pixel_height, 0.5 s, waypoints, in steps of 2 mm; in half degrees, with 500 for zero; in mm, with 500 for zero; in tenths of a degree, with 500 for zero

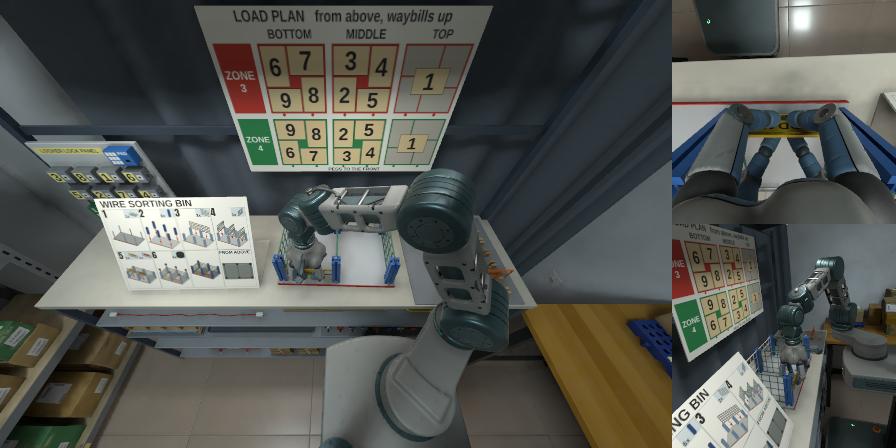R -83 629 343, 0 100 0, -68 0 73, 20, tips 0 -19 157, 19 0 157, 0 20 157, -20 0 157. Base. Camera 1552, 0 76 65, 100 0 0

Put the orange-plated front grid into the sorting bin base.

R307263484500500500502t500499500i502500501m500501501r499500501
